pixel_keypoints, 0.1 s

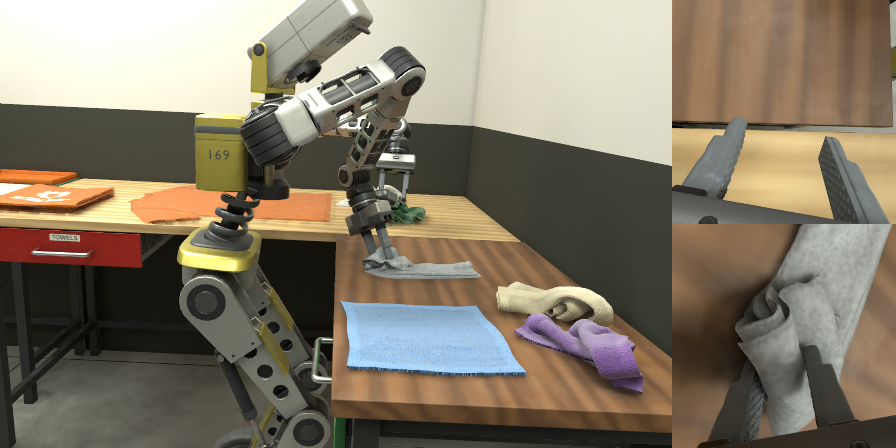R 109 77 1274, 32 94 -14, 64 -32 -70, 30. L 165 -85 1586, -12 96 -25, -98 -8 17, 55. Base. Camera 1184, 5 -97 -22

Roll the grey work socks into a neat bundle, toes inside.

R528473502535549504552539500 L559398500 B500500500
